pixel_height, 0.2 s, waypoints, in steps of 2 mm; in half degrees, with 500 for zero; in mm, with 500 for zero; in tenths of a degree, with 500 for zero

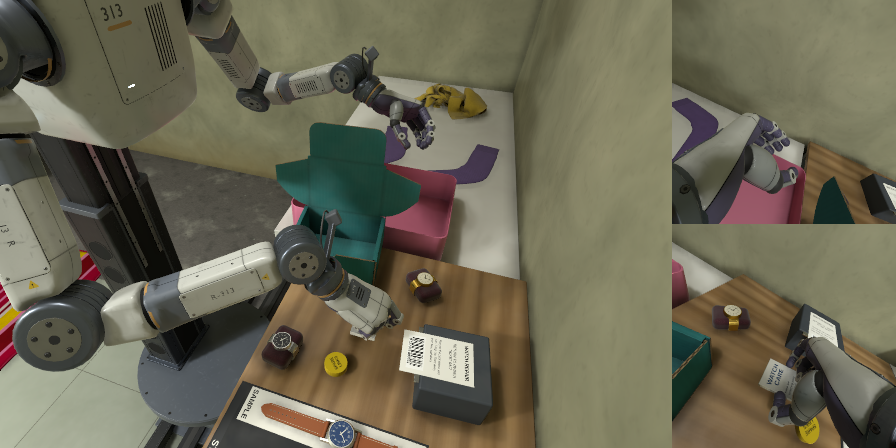R 63 597 405, 6 99 16, 95 0 -32, 26, tips 16 19 107, 17 74 107, 6 45 63, -10 43 56, -22 42 50. L 182 420 750, 24 58 -78, -96 0 -29, 34, tips 15 -22 124, 21 -71 126, 4 -71 125, -12 -72 122, -27 -73 109. Base. Camera 1443, 0 66 75, 100 -1 0

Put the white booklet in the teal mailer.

R366310433500495500484t500507498i501493498m500500500r500500500l500500500 L416141512500500500501t500500500r500500500l500500500 B500500500
